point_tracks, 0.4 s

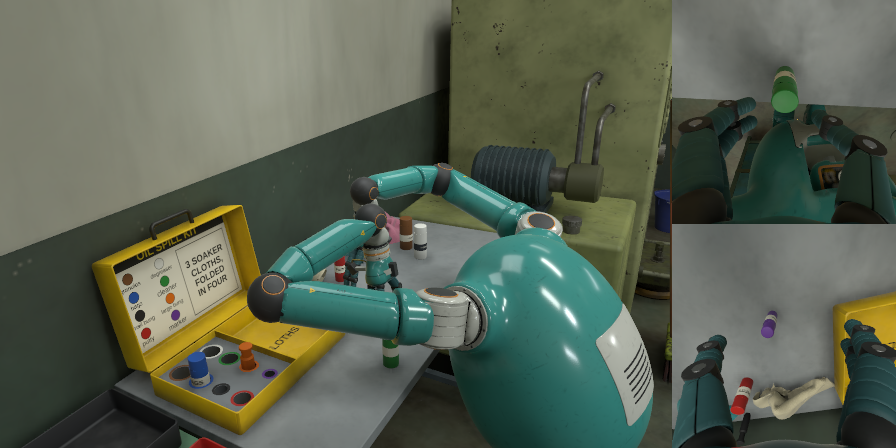R 85 134 1430, 6 93 37, -67 31 -68, 126, tips 0 -75 146, 12 74 147, -12 74 147. L 123 211 1230, 20 94 27, 53 -34 78, 61, tips 0 40 146, 12 -39 146, -12 -38 147. Base. Camera 1643, -6 -93 -37
0: (364.8, 231.4, 1.386)
1: (382.8, 262.6, 1.480)
2: (348.9, 282.7, 1.381)
3: (0.000, -0.075, 0.146)
4: (0.012, 0.074, 0.147)
5: (-0.012, 0.074, 0.147)
10: (378.7, 266.4, 1.197)
11: (395.6, 305.6, 1.261)
12: (379.7, 322.0, 1.198)
13: (0.000, 0.040, 0.146)
14: (0.012, -0.039, 0.146)
15: (-0.012, -0.038, 0.147)
base: (0.000, 0.000, 0.000)

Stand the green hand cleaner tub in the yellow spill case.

0: (364.8, 231.5, 1.386)
1: (382.8, 262.6, 1.480)
2: (348.9, 282.7, 1.381)
10: (380.2, 273.2, 1.206)
11: (396.3, 312.4, 1.268)
12: (381.8, 327.8, 1.210)
13: (0.000, 0.036, 0.145)
14: (0.012, -0.035, 0.146)
15: (-0.012, -0.035, 0.147)
